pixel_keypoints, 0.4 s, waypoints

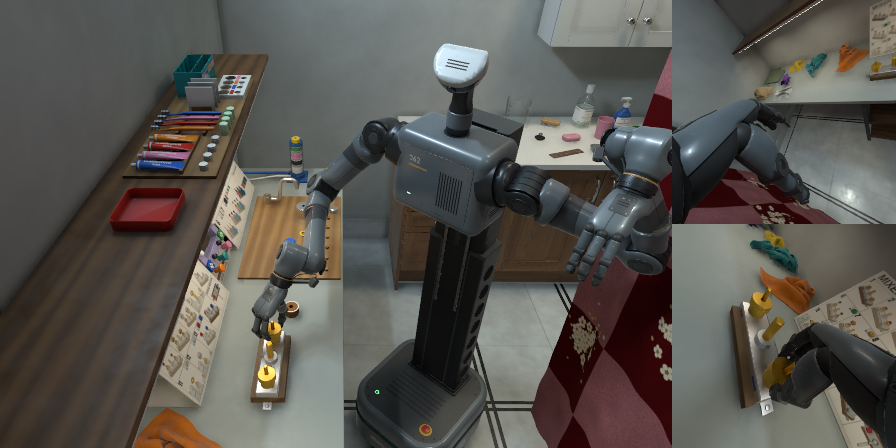R -177 297 1405, 1 81 59, -66 45 -60, 38, tips 16 20 123, 26 74 125, 6 73 124, -13 42 57. L 484 61 947, 0 80 60, 69 -43 58, 96, tips 17 13 122, 29 -106 123, 6 -107 125, -18 -107 121. Base. Camera 1158, 0 -80 -60

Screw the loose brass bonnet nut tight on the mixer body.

R433610499444656486429655512t503518496i499491498m500492497r500499500 L773469500764526500740568500 B500500500
